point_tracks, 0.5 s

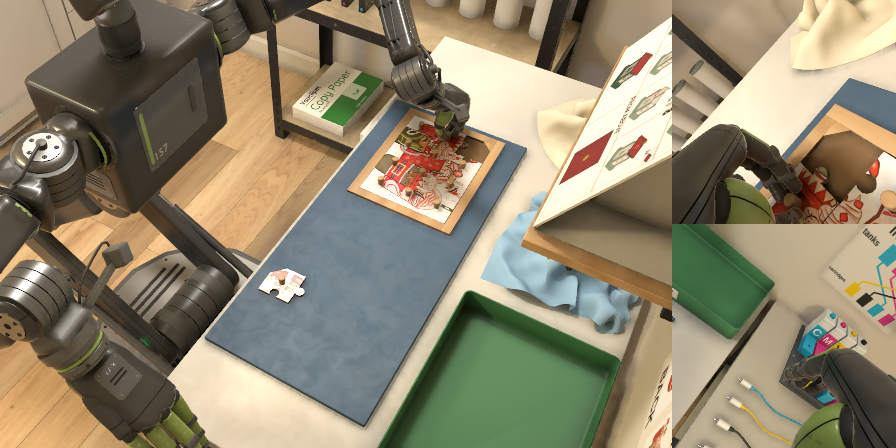R -209 232 823, -1 63 77, 86 39 -32, 96, tips 15 -12 123, 21 106 124, 4 106 125, -13 107 122, -28 104 102. L 228 -187 1421, 3 61 79, -74 55 -40, 11, tips 15 -33 124, 25 -58 126, 6 -58 125, -10 -41 63, -21 -39 57. Base. Camera 1010, 0 -64 -77
0: (135.5, 371.7, 0.730)
1: (119.7, 396.3, 0.841)
2: (196.9, 443.9, 0.804)
3: (0.015, -0.012, 0.123)
4: (0.021, 0.106, 0.124)
5: (0.004, 0.106, 0.125)
6: (-0.013, 0.107, 0.122)
7: (-0.028, 0.104, 0.102)
10: (453.8, 86.3, 1.325)
11: (442.2, 135.0, 1.414)
12: (452.3, 127.5, 1.427)
13: (0.015, -0.033, 0.124)
14: (0.025, -0.058, 0.126)
15: (0.006, -0.058, 0.125)
16: (-0.010, -0.041, 0.063)
17: (-0.021, -0.039, 0.057)
base: (0.000, 0.000, 0.000)

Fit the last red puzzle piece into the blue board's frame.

10: (453.6, 85.3, 1.324)
11: (439.3, 136.2, 1.410)
12: (454.8, 124.7, 1.428)
13: (0.015, -0.026, 0.124)
14: (0.024, -0.067, 0.126)
15: (0.006, -0.067, 0.125)
16: (-0.010, -0.041, 0.065)
17: (-0.021, -0.040, 0.059)
